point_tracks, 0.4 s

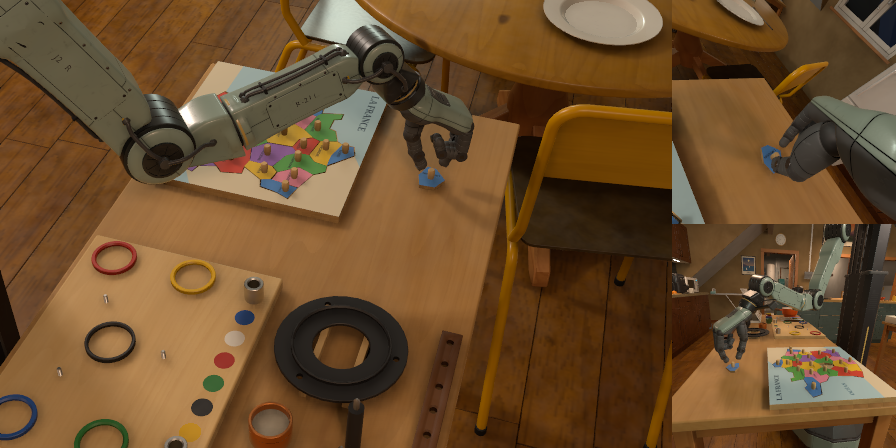R 162 -108 1544, -4 73 68, 97 -13 20, 9, tips 20 36 149, 21 77 150, 8 52 89, -14 48 79. Base. Camera 1019, 4 -73 -68
0: (440.8, 98.8, 1.462)
1: (424.0, 159.1, 1.541)
2: (440.8, 157.1, 1.547)
3: (0.020, 0.036, 0.149)
4: (0.021, 0.077, 0.150)
5: (0.008, 0.052, 0.089)
6: (-0.014, 0.048, 0.079)
base: (0.000, 0.000, 0.000)

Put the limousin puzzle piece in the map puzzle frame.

0: (439.6, 107.8, 1.474)
1: (424.6, 167.0, 1.554)
2: (437.9, 165.3, 1.559)
3: (0.020, 0.040, 0.149)
4: (0.022, 0.071, 0.150)
6: (-0.014, 0.049, 0.079)
